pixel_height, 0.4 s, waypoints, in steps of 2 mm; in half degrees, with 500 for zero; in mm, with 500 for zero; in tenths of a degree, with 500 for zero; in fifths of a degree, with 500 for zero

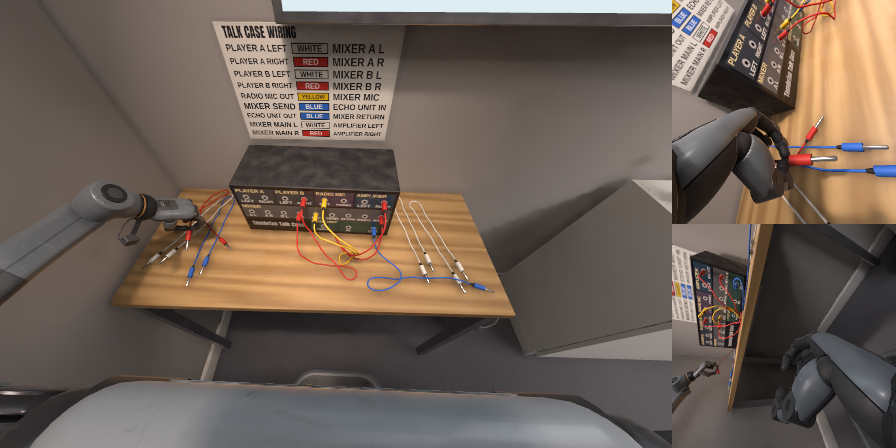R 147 703 -43, -95 -19 24, 12 49 87, 13, tips 17 26 108, 26 67 109, 6 44 75, -13 41 67. L -438 547 411, -19 97 15, -81 -7 -59, 0, tips 16 -33 107, 24 -47 109, 6 -45 63, -13 -42 57. Base. Head 2 52. Camera 1439, 0 79 61, 100 0 0

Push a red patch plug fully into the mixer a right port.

R397421368t500499501i500500500m500500500r500500499 L190237436510554523500t503489495i499510492m500500500r500500500 B500500500 E499500
